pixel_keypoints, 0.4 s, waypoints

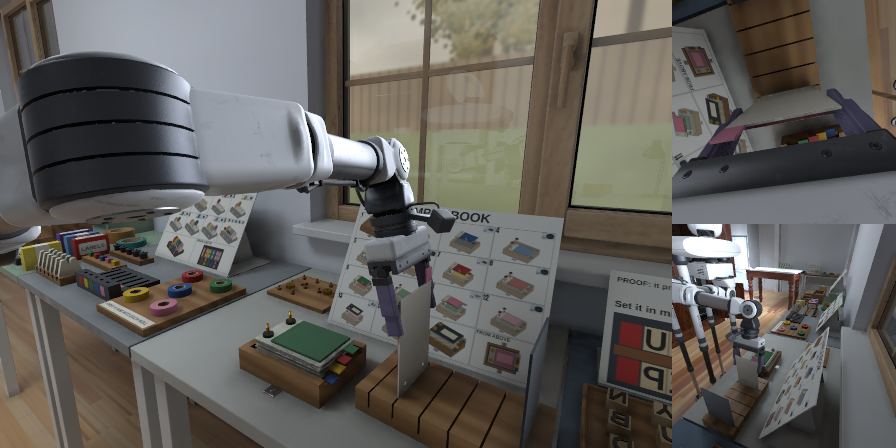R 114 132 534, 21 98 5, -62 17 -77, 100. Base. Camera 392, -1 -98 -21

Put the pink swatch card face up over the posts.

R539472503562572522524607530 B500500500
